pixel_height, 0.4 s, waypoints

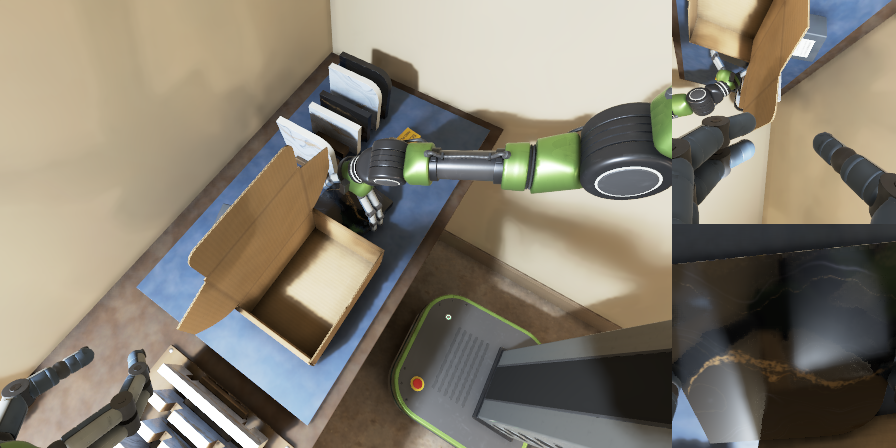R 8 770 397, -8 99 -9, 74 0 -67, 126, tips 0 -85 139, 12 82 141, -12 81 142. L -251 376 12, 12 63 77, -99 -1 16, 43, tips 0 31 145, 12 -30 147, -12 -30 147. Base. Camera 795, -4 91 41, 100 4 0

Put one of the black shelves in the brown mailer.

R367206024500535500500t500509504i500493503m500493503 L106365420500500500499t500500500i500500500m500500500 B499500500
